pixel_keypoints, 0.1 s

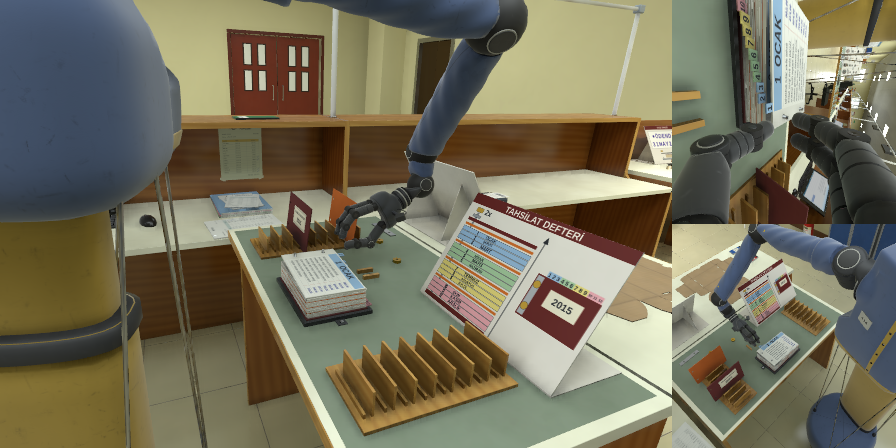R 30 35 1157, -81 56 -15, -45 -76 -47, 22, tips 0 -25 177, 15 20 178, -15 20 178. Base. Camera 1333, 3 -94 -33

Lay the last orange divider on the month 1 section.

R544452493516503501509491503t500503500i500500500m500500500 B500500500
